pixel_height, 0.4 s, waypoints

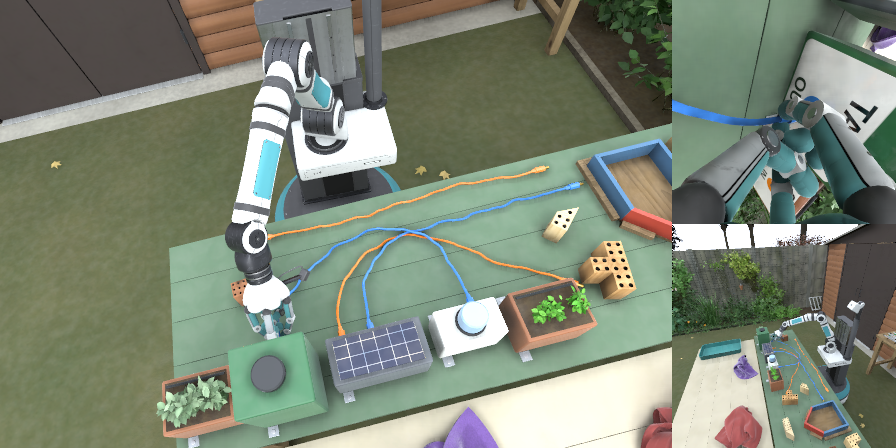R -230 970 241, 15 76 -63, -44 -52 -73, 29, tips 0 30 96, 8 -6 147, 16 22 108, -8 6 147, 16 4 113. Base. Camera 1028, -9 88 47, 100 10 0

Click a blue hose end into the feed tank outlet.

R278337059497500499485t500498505i489507493m500501500r511490492l503502494 B500500500
